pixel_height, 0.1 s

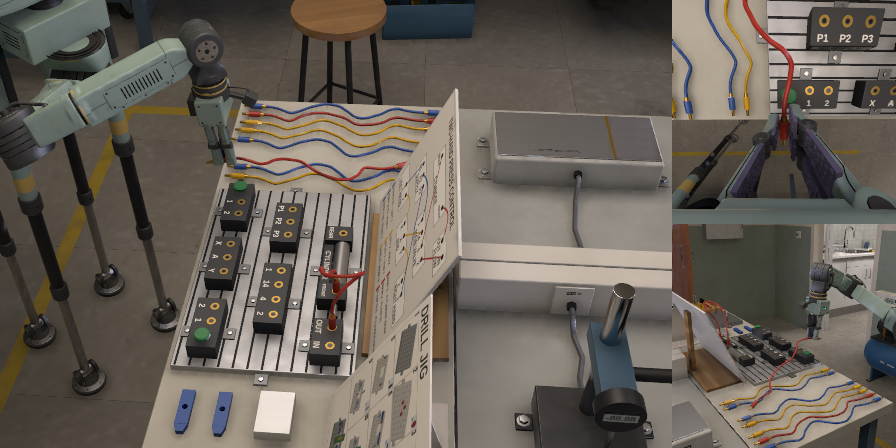R -235 1070 1361, 8 100 -3, -9 -2 -100, 12. Base. Camera 1199, -1 68 73, 100 2 0

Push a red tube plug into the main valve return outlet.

R217173133497499473488 B500500500
